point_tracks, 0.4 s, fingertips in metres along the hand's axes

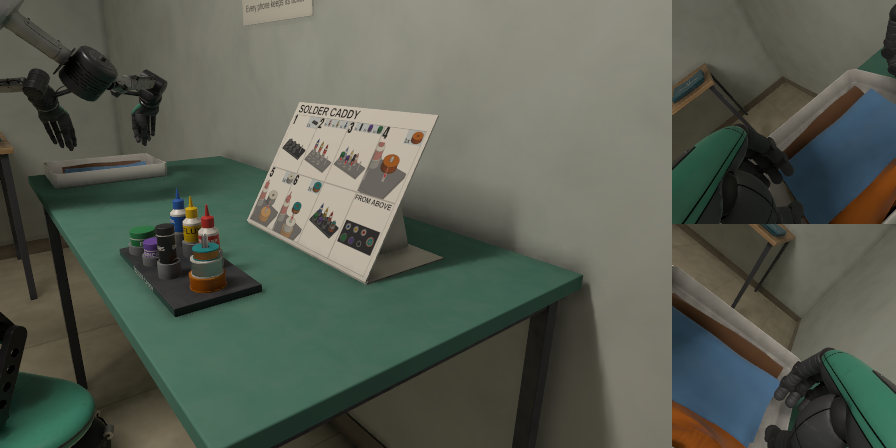R -630 -274 1557, -8 92 39, -60 -35 72, 26, tips 15 26 124, 21 67 125, 4 68 125, -13 68 122, -27 70 109. L -800 -240 1446, 10 89 45, 39 38 -84, 27, tips 15 -26 124, 21 -68 125, 4 -67 125, -13 -68 122, -28 -70 109. Base. Camera 334, 0 -95 -30
0: (138.2, 101.3, 1.510)
1: (143.4, 140.5, 1.540)
2: (139.0, 137.3, 1.573)
3 thumb: (0.015, 0.026, 0.124)
4 index: (0.021, 0.067, 0.125)
5 middle: (0.004, 0.068, 0.125)
6 ring: (-0.013, 0.068, 0.122)
7 little: (-0.027, 0.070, 0.109)
10: (55.9, 103.6, 1.393)
11: (69.5, 145.3, 1.427)
12: (70.7, 141.6, 1.466)
13 thumb: (0.015, -0.026, 0.124)
14 index: (0.021, -0.068, 0.125)
15 middle: (0.004, -0.067, 0.125)
16 ring: (-0.013, -0.068, 0.122)
17 little: (-0.028, -0.070, 0.109)
base: (0.000, 0.000, 0.000)

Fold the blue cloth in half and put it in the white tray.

0: (137.3, 94.8, 1.508)
1: (142.4, 134.2, 1.534)
2: (138.3, 131.4, 1.569)
10: (54.3, 96.6, 1.394)
11: (67.9, 138.3, 1.426)
12: (69.3, 135.1, 1.466)
15 middle: (0.004, -0.068, 0.125)
17 little: (-0.027, -0.070, 0.109)
